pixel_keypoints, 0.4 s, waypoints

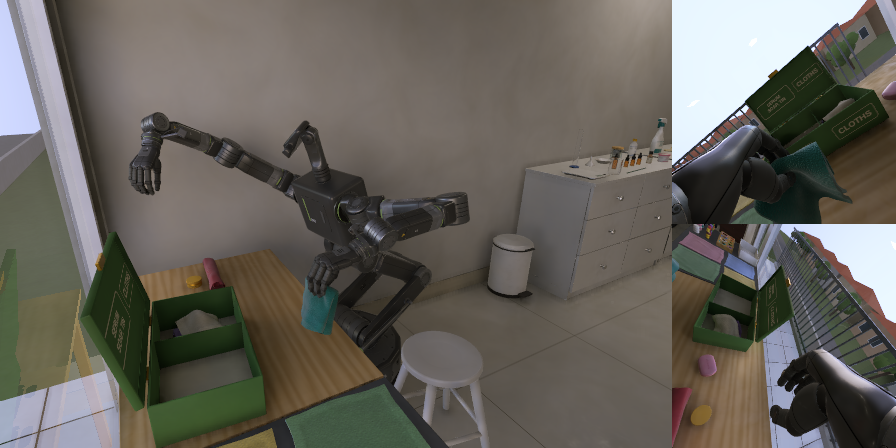R -599 -115 1318, 2 94 35, -10 35 -93, 28, tips 15 26 124, 21 68 126, 4 68 125, -13 69 122, -28 71 109. L -49 172 1051, -38 91 15, 82 27 50, 4, tips 17 -38 124, 23 -58 126, 4 -56 125, -13 -51 122, -27 -53 109. Base. Camera 1419, -1 -94 -35

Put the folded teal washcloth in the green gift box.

R312392500323443503313450496t500500500i500500500m500500500r500500500l500500500 L470510485458574487452573491t502471486i497518493m501509496r500500500l500500500 B500500500
